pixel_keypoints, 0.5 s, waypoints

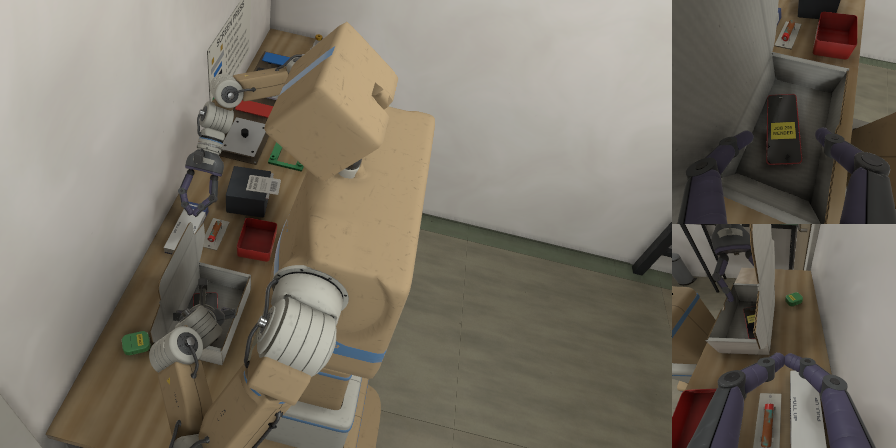R -350 -34 1392, -24 97 -2, -97 -24 4, 0, tips 0 -6 145, 0 7 146. L -302 203 1302, -18 2 98, 98 -2 18, 72, tips 0 45 146, 0 -44 147. Base. Camera 1242, 13 -64 -76

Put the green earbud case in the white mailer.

R370408499362479499354476499t500503499i500496498 L346722430375689436328692436t500501500i500499500 B501500500
